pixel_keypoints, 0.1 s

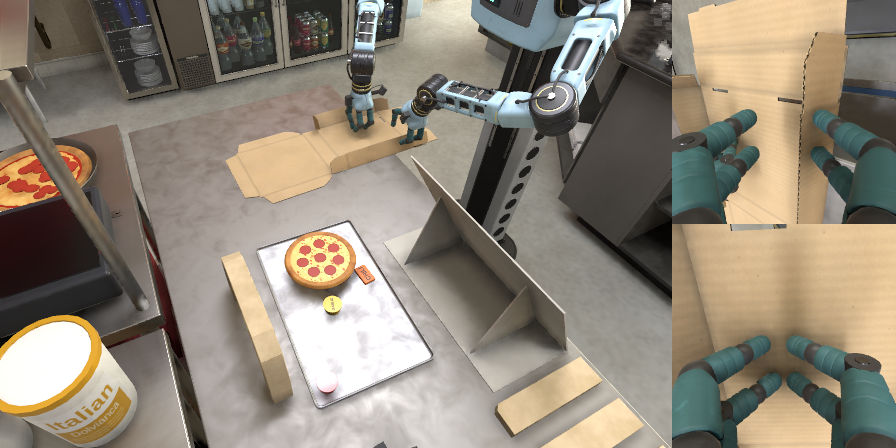R 76 -324 1385, -1 67 74, 43 67 -60, 12, tips 18 -19 128, 19 10 127, -19 10 127, -19 -10 127. L 209 -292 1303, -21 26 94, 38 91 -17, 46, tips 19 32 131, 19 -31 131, -19 -31 131, -19 33 131. Base. Camera 811, 0 -68 -73

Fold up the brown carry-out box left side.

R524307504519350508526362498t500492503i500515504m500515504r500485504 L582323489571367489563344490t500494499i500500500m500500500r500490499 B500500500
